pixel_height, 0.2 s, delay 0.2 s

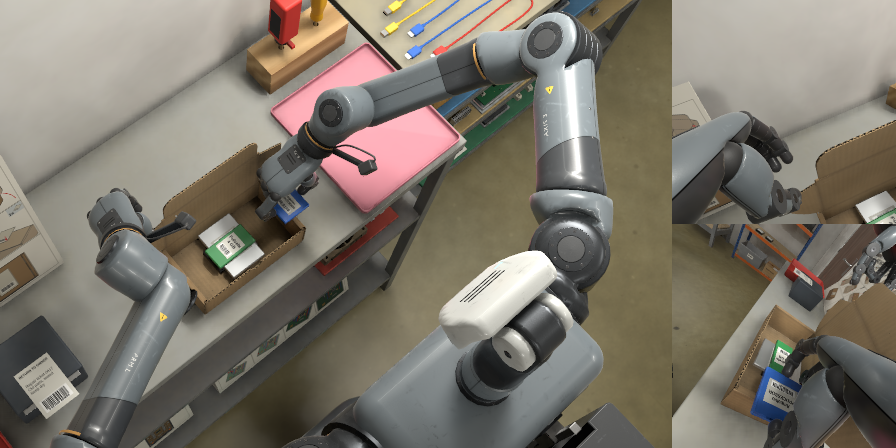R 73 1460 658, 1 100 0, -84 1 -54, 32, tips 17 13 111, 27 79 111, 6 45 63, -13 42 57. L -151 1341 558, 26 94 23, 67 0 -74, 29, tips 16 -24 123, 26 -70 125, 6 -70 124, -13 -41 67. Camera 1544, 10 92 39, 99 -11 0

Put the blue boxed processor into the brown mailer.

R241229075501499500484t501506499i500495500m500500500r500499501 L140221204500500500501t500500501i500500500m500500500r500500500
